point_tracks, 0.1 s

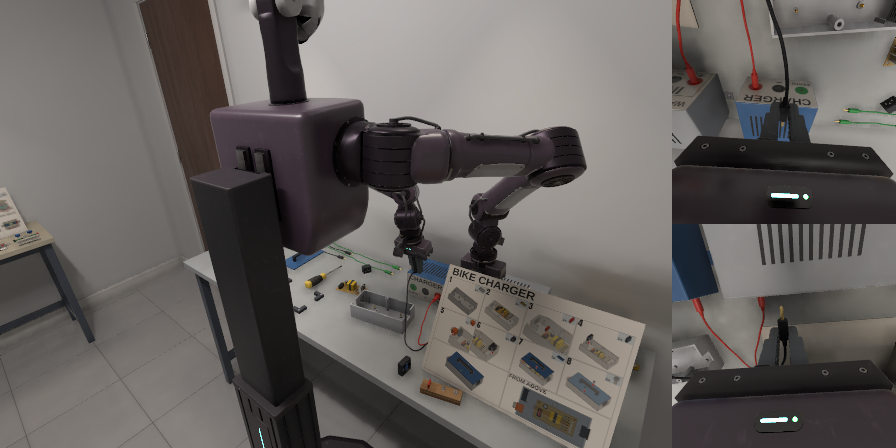R 422 207 1073, 13 89 45, 74 21 -64, 12. L 268 146 1218, 26 78 56, -74 -22 64, 12. Base. Camera 1586, -9 -91 -41
0: (482.1, 259.5, 1.020)
1: (474.9, 292.5, 1.083)
2: (485.6, 296.2, 1.063)
10: (411.1, 239.7, 1.151)
11: (412.2, 265.9, 1.228)
12: (420.5, 268.8, 1.208)
base: (0.000, 0.000, 0.000)

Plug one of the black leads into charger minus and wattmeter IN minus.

0: (481.8, 270.9, 1.031)
1: (476.5, 303.5, 1.091)
2: (483.2, 305.9, 1.078)
10: (411.8, 252.8, 1.155)
11: (414.5, 278.7, 1.229)
12: (419.8, 280.6, 1.216)
